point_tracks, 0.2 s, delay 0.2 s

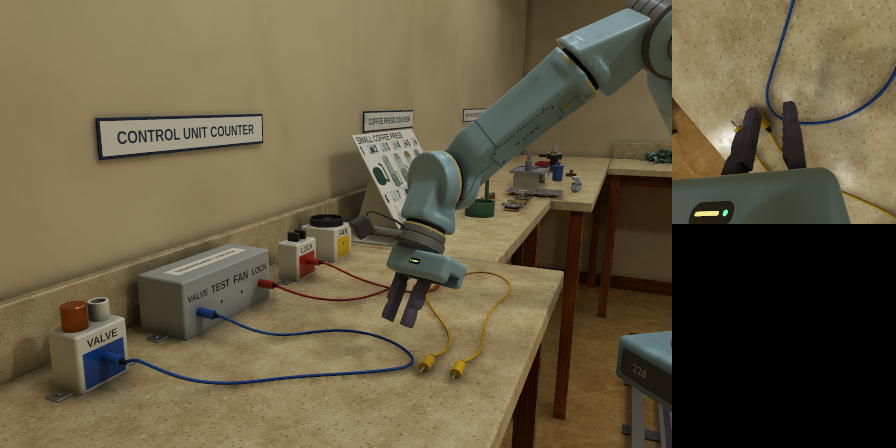R 76 117 748, -37 91 -16, -60 -11 79, 25. Camera 336, 0 -98 -21
0: (423.5, 228.5, 0.767)
1: (403.9, 315.0, 0.730)
2: (381.1, 307.2, 0.766)

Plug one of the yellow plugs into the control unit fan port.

0: (441.8, 228.4, 0.785)
1: (434.4, 314.1, 0.742)
2: (404.7, 307.6, 0.768)
